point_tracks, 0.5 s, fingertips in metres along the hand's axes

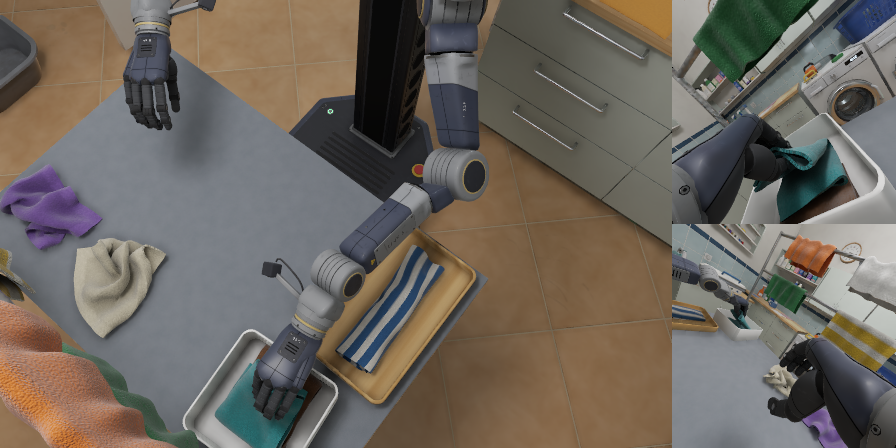R -304 -201 1059, 8 79 61, -9 61 -78, 50, tips 15 14 124, 21 79 126, 4 80 126, -12 80 121, -27 82 110. L -118 280 965, -28 74 61, 45 -46 77, 1, tips 13 -43 123, 22 -55 127, 4 -63 126, -12 -72 121, -27 -77 109. Base. Camera 1099, 0 -37 -93
0: (150.6, 49.2, 0.986)
1: (174.6, 104.3, 1.086)
2: (162.6, 122.2, 1.031)
3 thumb: (0.015, 0.014, 0.124)
4 index: (0.021, 0.079, 0.126)
5 middle: (0.004, 0.080, 0.126)
6 ring: (-0.012, 0.080, 0.121)
7 little: (-0.027, 0.082, 0.110)
10: (280.2, 347.1, 0.891)
11: (267.5, 386.9, 0.972)
12: (260.9, 395.4, 0.957)
13 thumb: (0.013, -0.043, 0.123)
14 index: (0.022, -0.055, 0.127)
15 middle: (0.004, -0.063, 0.126)
16 ring: (-0.012, -0.072, 0.121)
17 little: (-0.027, -0.077, 0.109)
base: (0.000, 0.000, 0.000)

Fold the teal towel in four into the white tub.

0: (150.6, 49.3, 0.986)
1: (174.5, 104.3, 1.086)
2: (162.6, 122.2, 1.031)
5 middle: (0.004, 0.079, 0.126)
10: (277.3, 348.1, 0.840)
11: (263.2, 388.2, 0.922)
12: (255.8, 396.6, 0.907)
13 thumb: (0.020, -0.073, 0.106)
14 index: (0.019, -0.031, 0.116)
15 middle: (0.004, -0.062, 0.125)
16 ring: (-0.012, -0.071, 0.122)
